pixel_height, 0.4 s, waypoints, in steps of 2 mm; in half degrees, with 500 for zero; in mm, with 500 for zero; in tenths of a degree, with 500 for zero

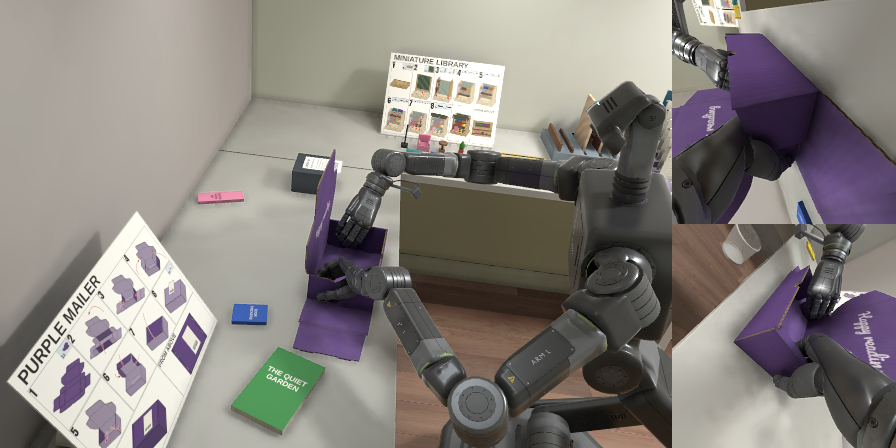R 117 852 1205, -36 93 8, -20 1 -98, 12, tips 18 41 124, 21 68 125, 4 68 125, -13 66 122, -27 67 109. L 47 855 986, -77 63 10, -17 -6 -98, 0, tips 14 -37 123, 20 -49 125, 3 -49 123, -13 -48 121, -28 -49 109. Base. Camera 1658, 5 56 83, 100 -9 0

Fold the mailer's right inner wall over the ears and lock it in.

R349240401494498474488t500507498i500498500m500500500r500500500l500500500 L323295398500500499500t503478491i499517492m502505498r500501500l500499500 B500500500
